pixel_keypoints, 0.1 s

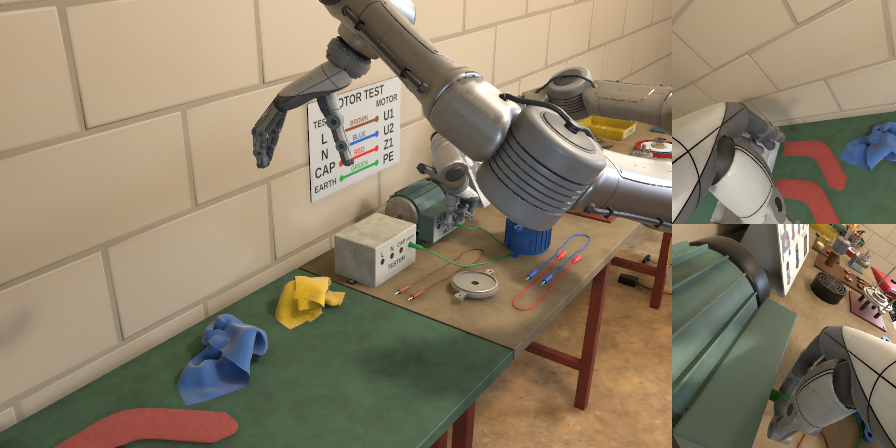R 322 3 1866, -13 89 43, 69 -23 69, 0, tips 18 42 121, 19 61 122, 7 48 68, -11 47 60. L -44 -102 1012, 2 91 41, 100 1 -7, 104, tips 9 10 133, 25 -112 135, 6 -113 135, -11 -113 131. Camera 833, -2 -91 -41

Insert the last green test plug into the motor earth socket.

R625440500614501500618499500t501516493i503484492m500500501r500500500 L467277500
